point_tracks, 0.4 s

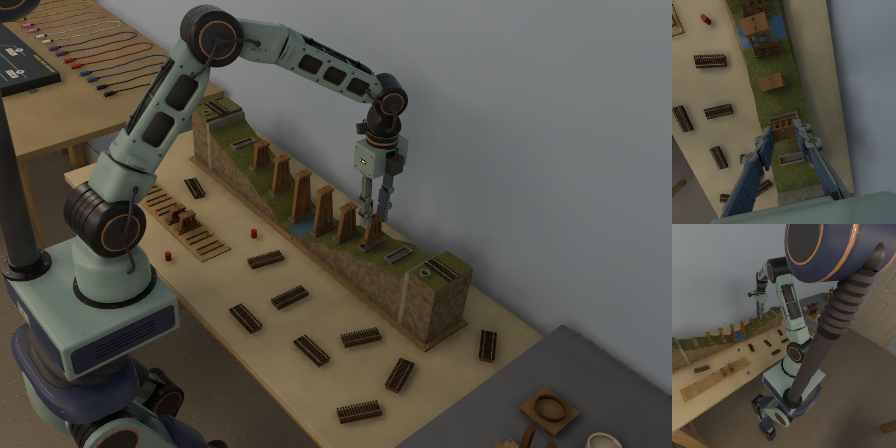R 81 -19 1577, -5 79 61, 76 -37 54, 34. Base. Camera 1112, 6 -79 -61
0: (378.4, 166.1, 1.504)
1: (364.0, 218.6, 1.562)
2: (382.7, 209.3, 1.592)
base: (0.000, 0.000, 0.000)

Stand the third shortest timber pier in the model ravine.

0: (377.8, 168.1, 1.508)
1: (365.1, 219.5, 1.569)
2: (380.4, 211.9, 1.593)
